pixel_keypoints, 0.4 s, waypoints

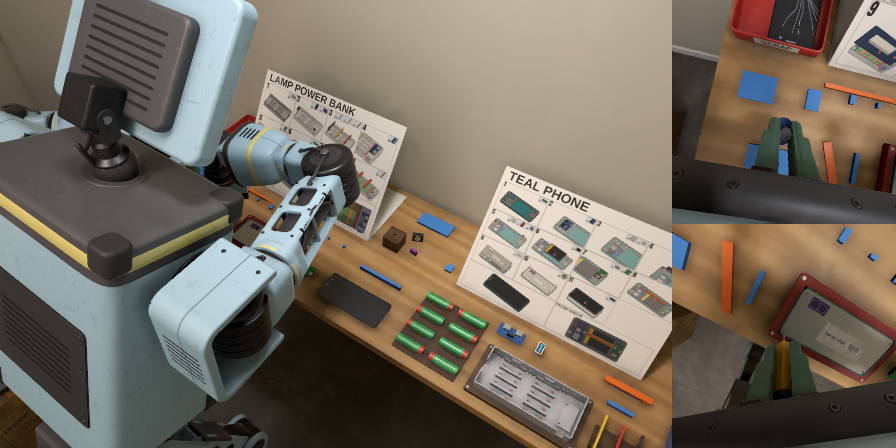R -257 -20 1342, 0 66 75, 99 -9 8, 13. L -377 -146 1463, 26 34 90, 81 43 -40, 10. Base. Camera 1075, -1 -67 -75

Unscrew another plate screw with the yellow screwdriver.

R386433501391491498396483504 L332384500360417501354414498 B500500500
